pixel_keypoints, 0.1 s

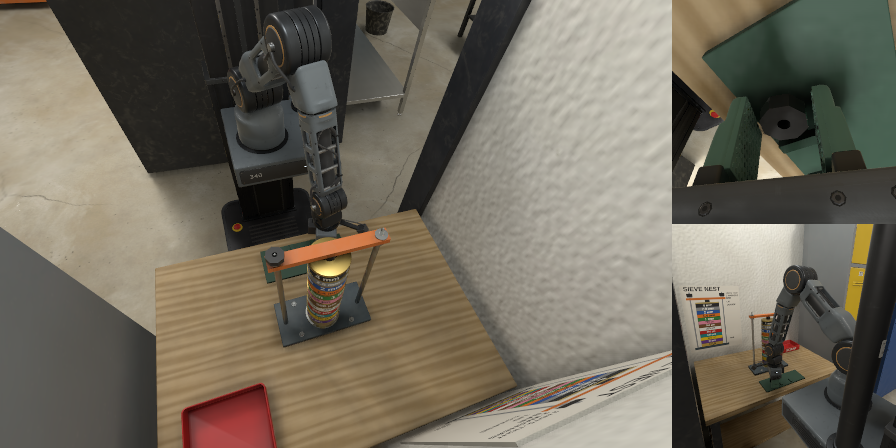R -34 49 916, -8 56 82, 1 83 -56, 39. Base. Camera 807, 8 -57 -82

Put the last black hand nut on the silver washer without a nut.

R490488500488519488487528512 B500500500
